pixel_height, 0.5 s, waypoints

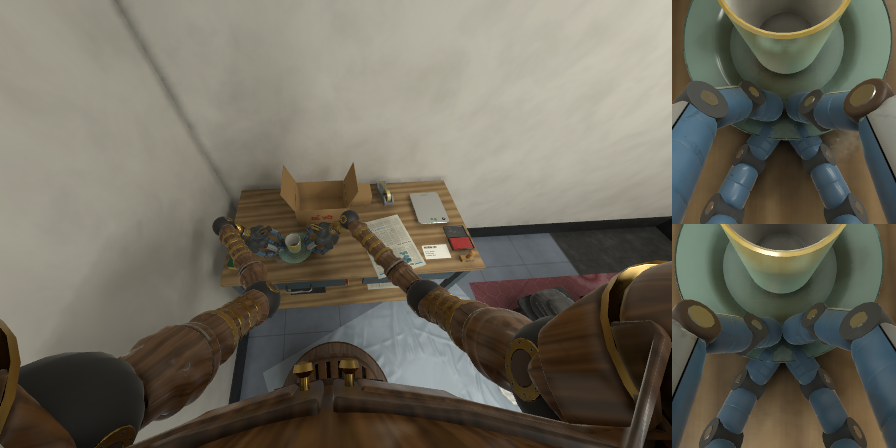R -126 963 542, -65 76 0, 49 42 77, 13, tips 0 -16 174, 15 -3 175, -2 17 176, -18 1 175. L -271 963 531, 64 76 8, 59 -42 -69, 14, tips 0 16 176, 15 1 176, -1 -17 176, -18 0 176. Camera 995, 0 82 57, 100 0 0

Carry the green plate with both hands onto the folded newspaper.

R320240065496500499487t500501499i494504497m502493495r508500496 L289242065496500500486t500495498i494497496m501510496r509502496
